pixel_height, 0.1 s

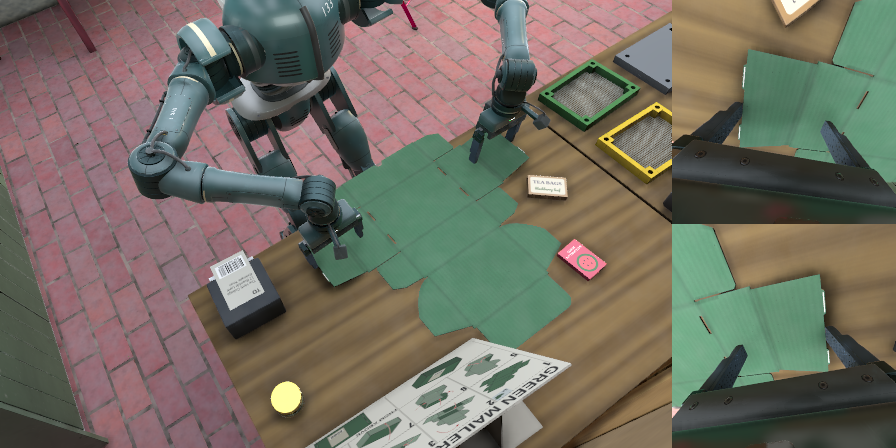R -87 919 528, 7 100 6, -83 9 -55, 110. L 289 918 784, -8 100 -4, -82 -9 -57, 110. Base. Camera 957, -8 84 54, 100 9 0

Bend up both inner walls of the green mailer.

R339238060505499492500 L489142060495501508500 B500500500
